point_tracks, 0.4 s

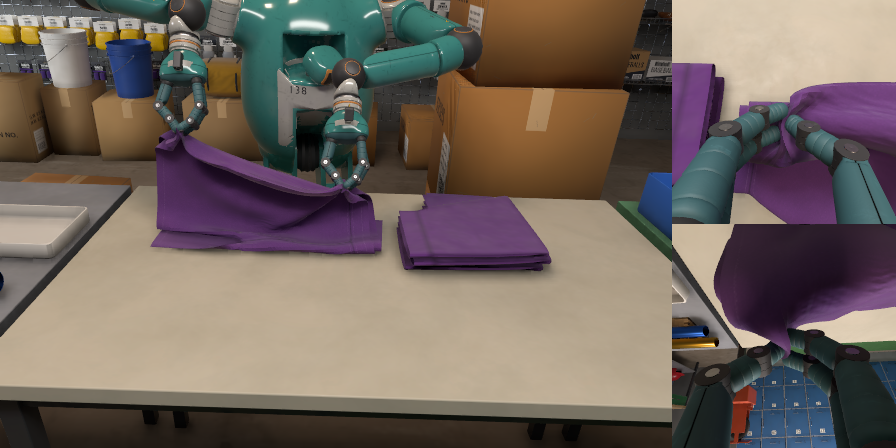R -301 -187 1004, -2 99 -12, 100 2 0, 0, tips 0 -7 142, 12 6 144, -12 5 144. L 18 -84 1043, -4 98 -22, -100 -4 1, 0, tips 0 9 146, 12 -4 148, -12 -9 145. Base. Camera 533, 3 -89 -46
0: (182.9, 66.6, 1.018)
1: (174.1, 125.8, 1.004)
2: (184.4, 126.1, 1.004)
3: (0.000, -0.007, 0.142)
4: (0.012, 0.006, 0.144)
5: (-0.012, 0.005, 0.144)
10: (345.8, 125.5, 1.069)
11: (338.9, 181.2, 1.043)
12: (348.8, 181.6, 1.043)
13: (0.000, 0.009, 0.146)
14: (0.012, -0.004, 0.148)
15: (-0.012, -0.009, 0.145)
base: (0.000, 0.000, 0.000)

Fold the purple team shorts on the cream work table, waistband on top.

0: (180.6, 68.0, 1.005)
1: (171.6, 128.1, 0.990)
2: (182.1, 128.4, 0.990)
3: (0.000, 0.016, 0.127)
4: (0.012, -0.012, 0.135)
5: (-0.012, -0.012, 0.135)
10: (345.7, 127.5, 1.055)
11: (338.6, 184.0, 1.029)
12: (348.7, 184.3, 1.029)
13: (0.000, -0.007, 0.138)
14: (0.012, 0.011, 0.141)
15: (-0.012, -0.003, 0.142)
base: (-0.014, 0.003, 0.000)
